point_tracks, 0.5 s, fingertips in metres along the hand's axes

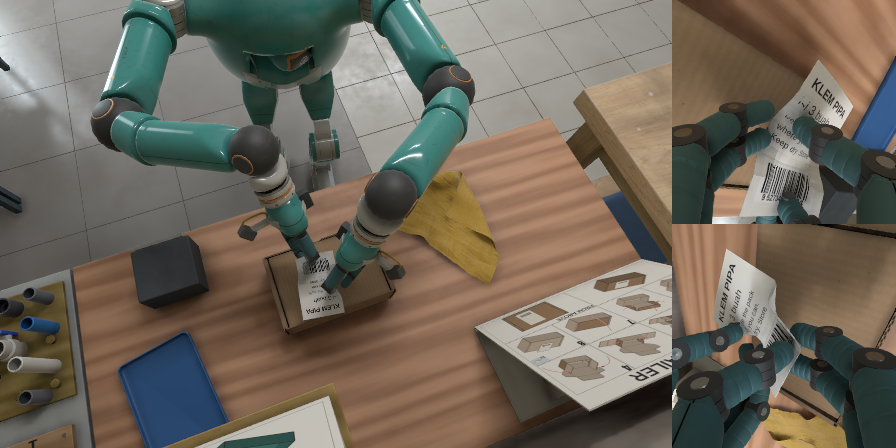R -46 61 728, 30 71 64, -47 -47 75, 0, tips 0 -2 143, 12 12 149, -12 8 147. L 2 106 729, -32 62 72, -57 48 -67, 13, tips 0 15 145, 12 -15 147, -12 -17 148. Base. Camera 1646, 1 -36 -93
0: (283.9, 208.2, 0.652)
1: (311.7, 260.0, 0.720)
2: (307.0, 254.1, 0.735)
3 thumb: (0.000, -0.002, 0.143)
4 index: (0.012, 0.012, 0.149)
5 middle: (-0.012, 0.008, 0.147)
10: (360.1, 242.7, 0.643)
11: (330.7, 286.8, 0.718)
12: (341.2, 276.2, 0.740)
13 thumb: (0.000, 0.015, 0.145)
14 index: (0.012, -0.015, 0.147)
15 middle: (-0.012, -0.017, 0.148)
base: (0.000, 0.000, 0.000)

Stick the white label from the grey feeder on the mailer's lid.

0: (285.1, 212.8, 0.677)
1: (311.0, 259.9, 0.752)
2: (306.4, 253.8, 0.767)
3 thumb: (0.000, 0.001, 0.141)
4 index: (0.012, 0.007, 0.147)
5 middle: (-0.012, 0.009, 0.146)
10: (344.3, 255.1, 0.665)
11: (317.6, 296.4, 0.741)
12: (327.6, 286.4, 0.761)
13 thumb: (0.000, 0.015, 0.146)
14 index: (0.012, -0.014, 0.147)
15 middle: (-0.012, -0.012, 0.146)
